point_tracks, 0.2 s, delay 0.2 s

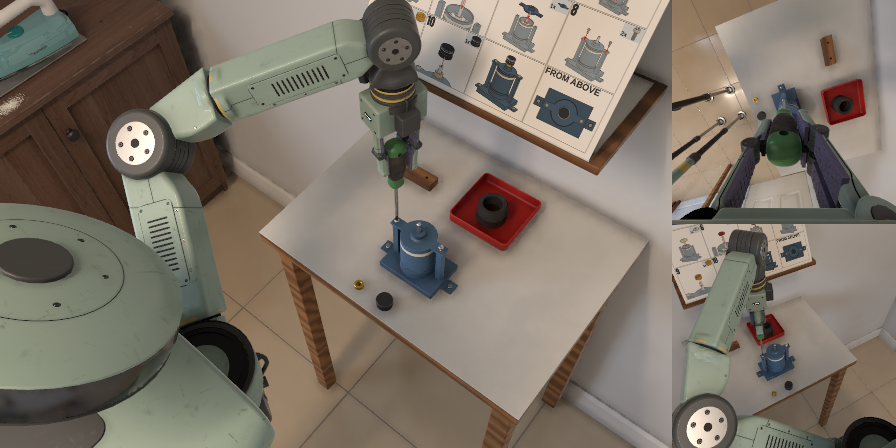R 93 -102 1036, 9 57 82, 86 -46 22, 31. Base. Camera 1064, -10 -58 -81
0: (392.4, 103.5, 0.938)
1: (380.4, 165.4, 1.030)
2: (407.6, 151.4, 1.041)
base: (0.000, 0.000, 0.000)

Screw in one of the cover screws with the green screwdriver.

0: (392.0, 105.5, 0.941)
1: (387.6, 160.6, 1.040)
2: (400.3, 159.8, 1.038)
